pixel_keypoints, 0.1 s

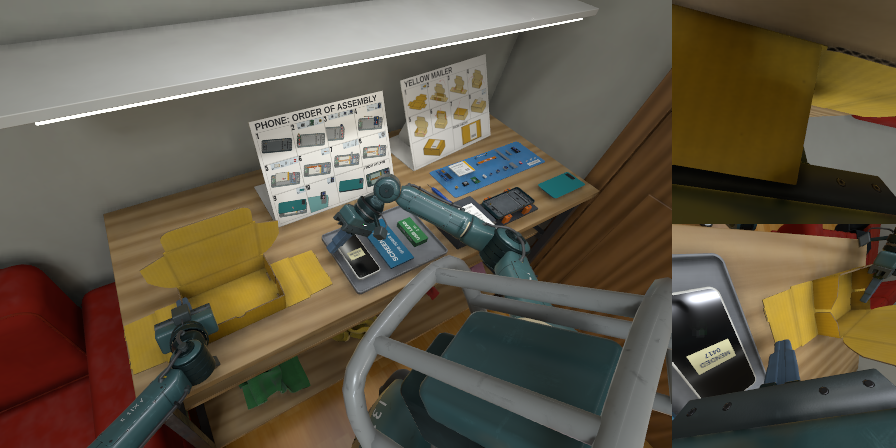R -9 61 906, -63 70 34, -62 -17 -77, 0. L -347 184 802, -45 -30 84, -88 33 -35, 2. Base. Camera 792, 6 -66 -75

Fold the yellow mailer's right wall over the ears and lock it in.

R526484501499534505492533498 L354667512346625512351621509 B500500500
